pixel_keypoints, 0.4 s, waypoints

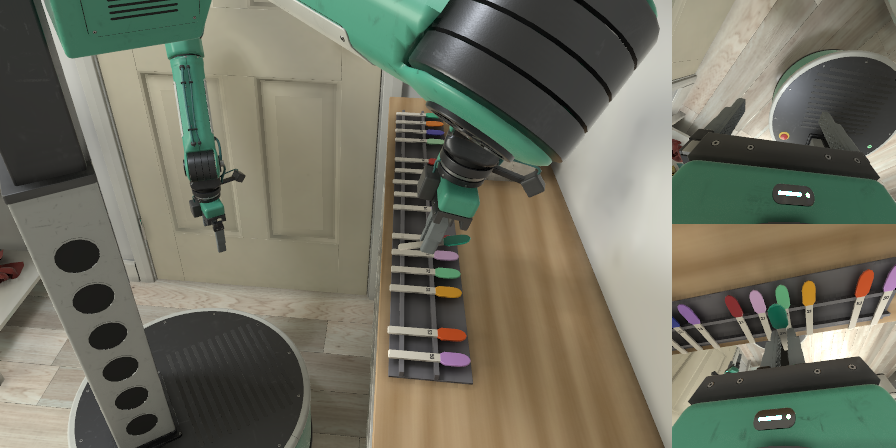R 136 24 779, -23 75 63, -10 62 -78, 11. L -317 26 1392, -1 78 62, 47 55 -69, 110. Camera 1412, 1 -78 -62

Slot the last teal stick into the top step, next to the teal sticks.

R600307617599402601600416608 L372457500386535500371493500
